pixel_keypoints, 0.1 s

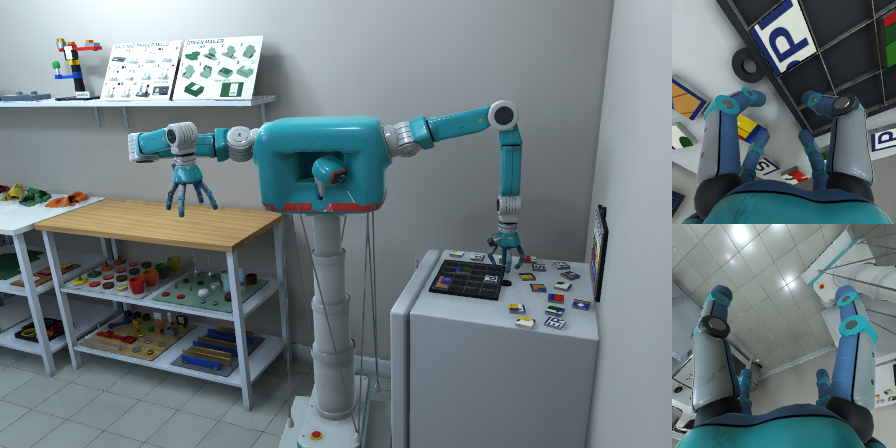R -431 -53 1570, 4 95 31, 99 0 -15, 126, tips 0 -73 123, 72 0 123, 0 72 123, -72 0 123. L 577 141 1783, 5 95 30, -99 0 14, 56, tips 0 35 123, 34 0 123, 0 -35 123, -35 0 123. Base. Camera 756, -4 -95 -31

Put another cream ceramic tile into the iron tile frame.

R351413500i500500500r500500500 L674511497659561497685561497t500500500i499500500m500500500r500500500 B500500500
